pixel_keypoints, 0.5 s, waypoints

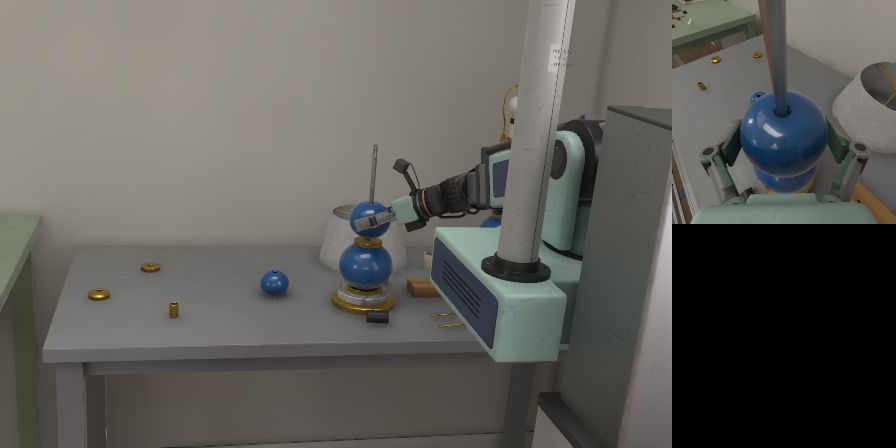R 69 -7 1789, -81 25 53, 48 -22 85, 91. Base. Camera 1412, 7 -96 -29

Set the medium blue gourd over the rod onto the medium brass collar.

R577479502520507504540492500 B500500500
